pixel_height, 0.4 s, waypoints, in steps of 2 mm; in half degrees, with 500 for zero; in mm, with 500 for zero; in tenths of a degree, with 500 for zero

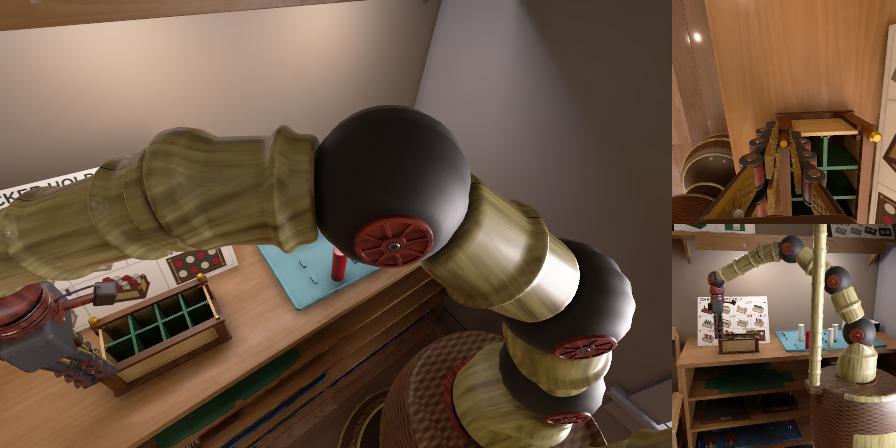R -350 549 185, -1 100 1, -54 -1 84, 12. Base. Camera 1458, 5 72 69, 100 -7 0

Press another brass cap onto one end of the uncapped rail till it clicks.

R097368451500500500489 B500500500
